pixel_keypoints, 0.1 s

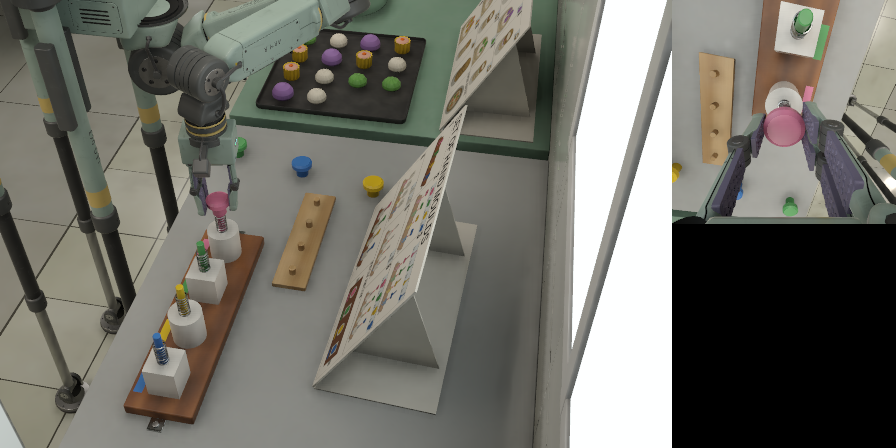R -197 -41 1402, 2 73 69, -100 -1 4, 37. Base. Camera 1081, -2 -72 -69

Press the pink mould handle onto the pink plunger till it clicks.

R372373497396459498367458497 B500500500
